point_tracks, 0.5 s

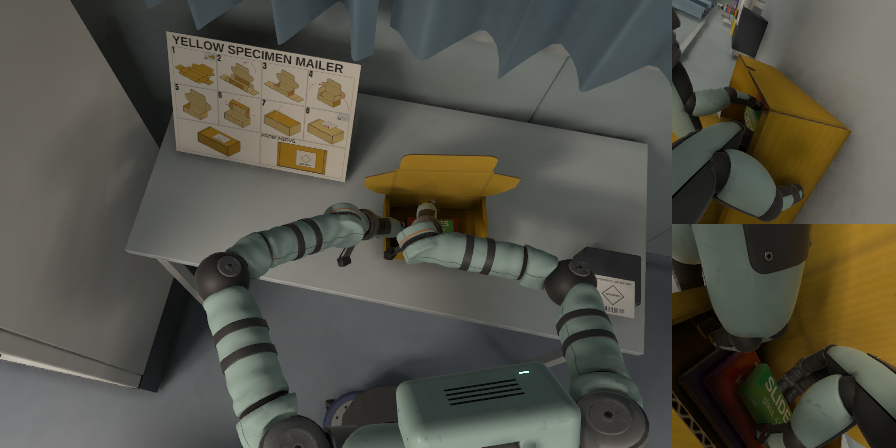R 218 5 1300, 37 33 87, 2 -94 34, 31, tips 12 18 104, 17 61 105, 3 62 104. L 113 10 1321, 1 -2 100, -100 1 1, 4, tips 13 -32 103, 16 -49 104, 4 -50 104. Base. Camera 2070, 0 -35 -94
0: (418.5, 206.2, 1.196)
1: (432.2, 235.8, 1.291)
2: (431.4, 214.4, 1.308)
3: (0.012, 0.018, 0.104)
4: (0.017, 0.061, 0.105)
5: (0.003, 0.062, 0.104)
10: (388.9, 229.4, 1.201)
11: (379.2, 227.6, 1.321)
12: (389.7, 227.5, 1.321)
13: (0.013, -0.032, 0.103)
14: (0.016, -0.049, 0.104)
15: (0.004, -0.050, 0.104)
base: (0.000, 0.000, 0.000)

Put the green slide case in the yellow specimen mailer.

0: (418.8, 206.5, 1.198)
1: (432.5, 237.2, 1.292)
2: (431.7, 214.1, 1.312)
3: (0.013, 0.016, 0.104)
4: (0.019, 0.067, 0.105)
5: (0.003, 0.064, 0.105)
10: (388.9, 229.3, 1.201)
11: (380.1, 227.7, 1.321)
12: (389.0, 227.5, 1.321)
13: (0.015, -0.053, 0.094)
14: (0.017, -0.035, 0.098)
15: (0.004, -0.042, 0.101)
